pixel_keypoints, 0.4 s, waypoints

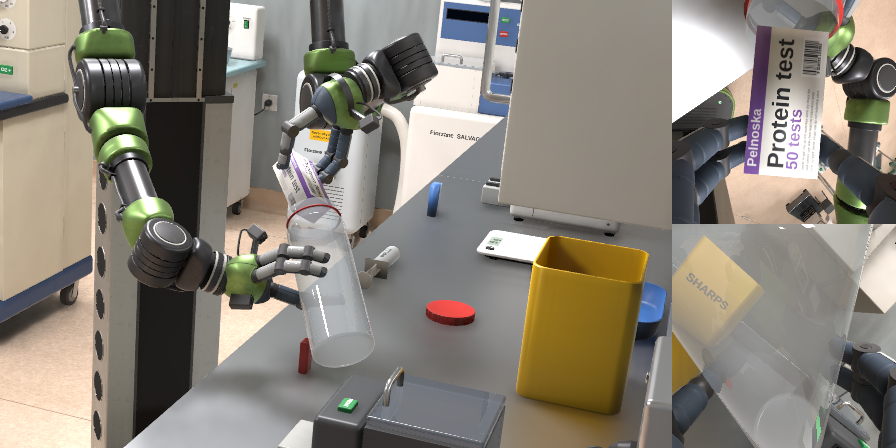R -15 79 1560, 96 0 -29, -24 -54 -81, 79, tips 0 -53 145, 12 42 146, -12 43 147. L -56 -84 1688, -54 84 8, -64 -35 -68, 44, tips 0 30 145, 12 -32 147, -12 -31 147. Camera 1575, 8 -95 -29

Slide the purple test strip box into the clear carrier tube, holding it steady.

R408580500496604496480559504t500513500i500490500m500491500 L508329493452418498474437492t500490498i500510498m500510498
